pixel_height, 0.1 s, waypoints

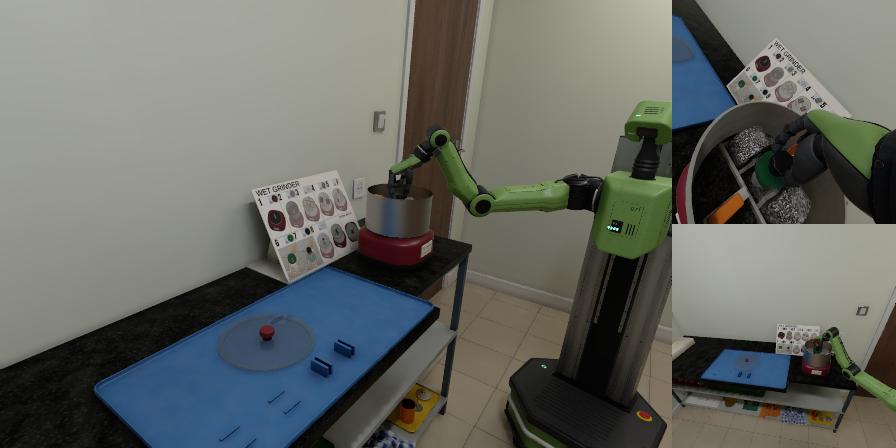R 221 342 1308, 0 100 0, -99 0 17, 10, tips -2 29 125, 32 63 125, 6 44 70, -10 41 62. Base. Camera 569, 1 33 95, 100 -3 0

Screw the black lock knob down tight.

R398194227500500500490t516509497i490492496m500500499r500500499 B500500500
